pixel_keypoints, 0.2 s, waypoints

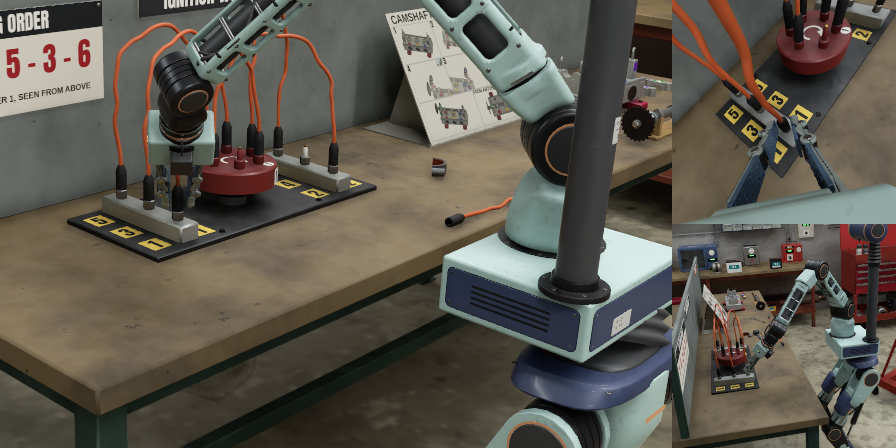R -248 -47 1739, -15 52 84, 98 -1 17, 25. Base. Camera 659, 5 -94 -35

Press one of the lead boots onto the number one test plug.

R345388500326454500358454500
